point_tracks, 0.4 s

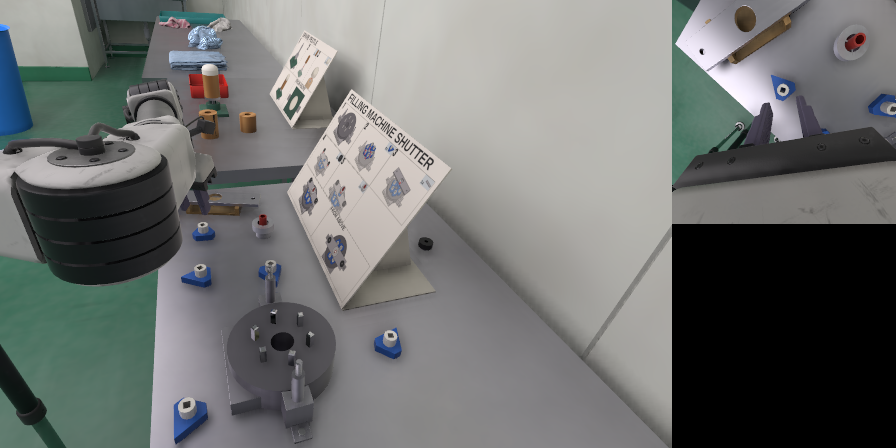R -278 -36 755, -1 65 76, 97 19 -15, 34. Base. Camera 503, 8 -83 -56
0: (175.3, 156.8, 0.664)
1: (181.2, 201.9, 0.759)
2: (206.4, 207.0, 0.751)
base: (0.000, 0.000, 0.000)

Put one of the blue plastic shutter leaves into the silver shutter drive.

0: (176.0, 160.1, 0.667)
1: (182.6, 204.2, 0.763)
2: (207.4, 209.5, 0.754)
